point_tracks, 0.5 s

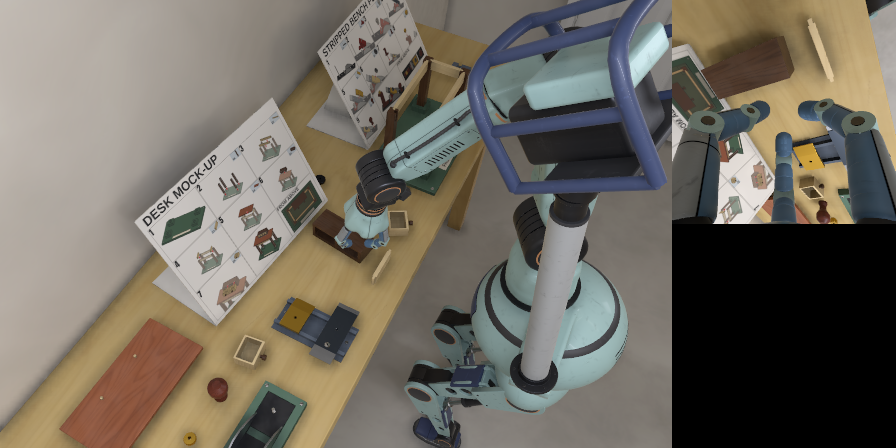R 47 27 1263, -12 44 89, 4 90 -43, 32, tips 0 -24 147, 21 12 146, -21 12 147. Base. Camera 1167, 1 -59 -80
0: (366.9, 210.1, 1.156)
1: (356.7, 224.8, 1.274)
2: (358.0, 247.0, 1.251)
3: (0.000, -0.024, 0.147)
4: (0.021, 0.012, 0.146)
5: (-0.021, 0.012, 0.147)
base: (0.000, 0.000, 0.000)

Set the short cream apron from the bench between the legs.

0: (365.8, 210.1, 1.151)
1: (356.5, 226.3, 1.269)
2: (352.8, 247.8, 1.244)
4: (0.020, 0.012, 0.146)
5: (-0.021, 0.011, 0.147)
